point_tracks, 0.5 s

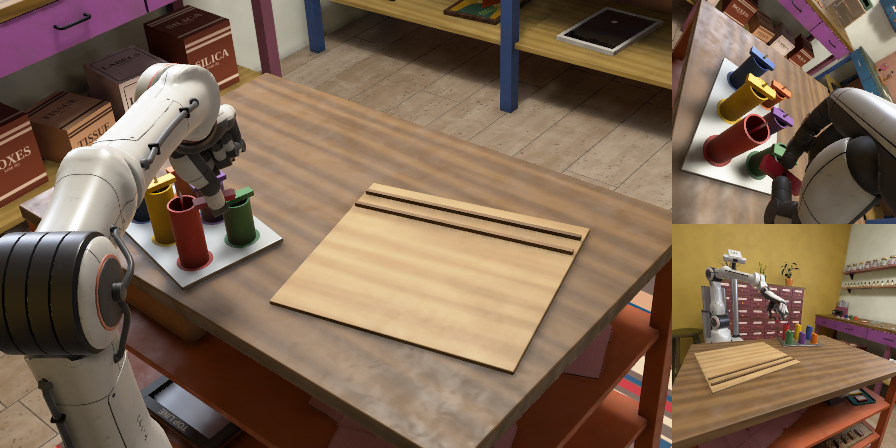R -179 -36 1398, 29 71 65, -32 -57 76, 3, tips 24 49 154, 26 82 156, 9 64 89, -15 61 79, -31 60 72. Base. Camera 902, -10 -81 -57
0: (183.9, 138.0, 1.321)
1: (217.1, 203.5, 1.390)
2: (213.7, 195.0, 1.407)
3: (0.024, 0.049, 0.154)
4: (0.026, 0.082, 0.156)
5: (0.009, 0.064, 0.089)
6: (-0.015, 0.061, 0.079)
7: (-0.031, 0.060, 0.072)
base: (0.000, 0.000, 0.000)

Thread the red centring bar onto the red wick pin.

0: (147.1, 115.8, 1.336)
1: (179.3, 179.1, 1.413)
2: (173.1, 173.3, 1.426)
3: (0.026, 0.057, 0.151)
4: (0.027, 0.074, 0.153)
5: (0.009, 0.063, 0.090)
